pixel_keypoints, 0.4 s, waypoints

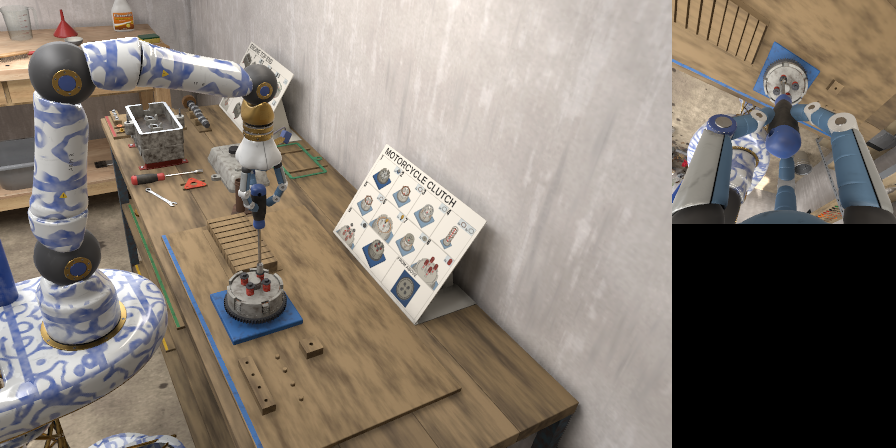R -162 -50 1159, -7 83 55, 46 51 -72, 25, tips 0 -20 146, 19 6 146, -15 14 146. Base. Camera 919, 7 -83 -56

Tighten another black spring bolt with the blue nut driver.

R422387499418454503427473496t500492499i504502499m496502499 B500500500
